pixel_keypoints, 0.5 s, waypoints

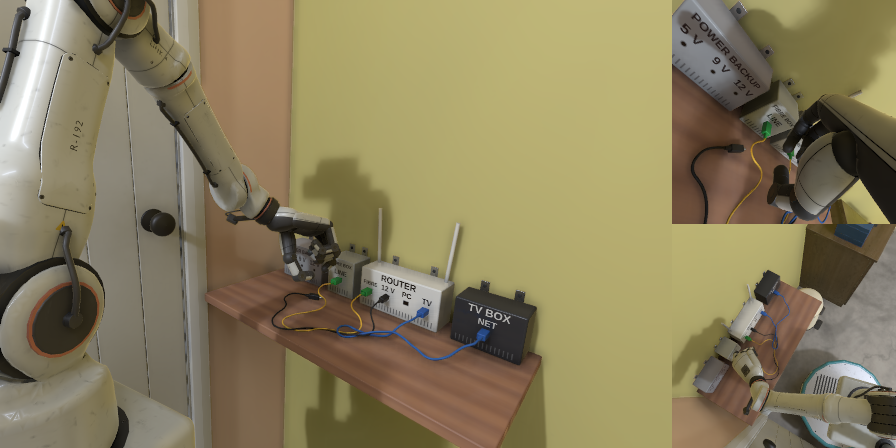R -37 127 876, 34 94 4, 76 -30 58, 11, tips 24 44 155, 25 90 156, 9 61 105, -14 57 94, -30 55 85. Base. Camera 1228, 5 -97 -23

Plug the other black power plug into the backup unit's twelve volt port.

R447519555472582543478574560t500500500i500500500m500501499r500500499l500500500 B500500500
